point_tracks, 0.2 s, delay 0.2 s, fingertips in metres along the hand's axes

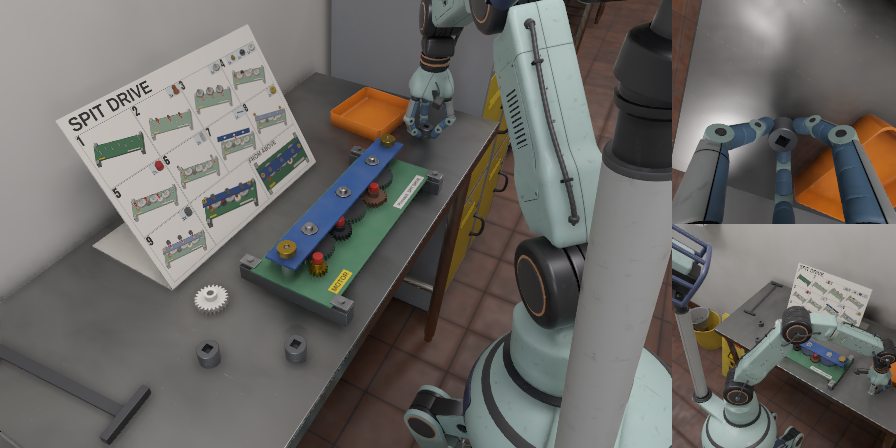R 199 -210 1157, -1 75 66, -86 -34 37, 25, tips 0 -21 145, 16 10 146, -19 10 146. Base. Camera 1499, 1 -75 -67
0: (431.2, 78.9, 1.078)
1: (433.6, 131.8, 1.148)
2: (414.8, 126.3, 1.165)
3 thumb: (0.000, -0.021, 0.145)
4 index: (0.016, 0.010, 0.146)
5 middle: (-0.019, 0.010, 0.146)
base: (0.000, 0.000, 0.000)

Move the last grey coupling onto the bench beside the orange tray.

0: (430.7, 81.9, 1.081)
1: (434.2, 134.7, 1.151)
2: (413.4, 128.6, 1.170)
3 thumb: (0.000, -0.025, 0.146)
4 index: (0.019, 0.012, 0.146)
5 middle: (-0.022, 0.012, 0.146)
